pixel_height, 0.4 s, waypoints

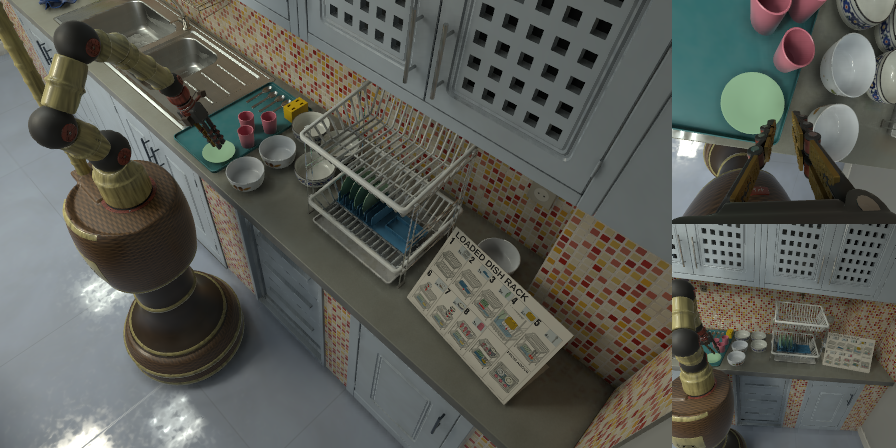R -451 1314 1415, 38 92 -2, 84 -36 -40, 26. Base. Camera 1424, 0 79 61, 100 0 0

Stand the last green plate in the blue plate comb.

R202137071485496508500 B500500500
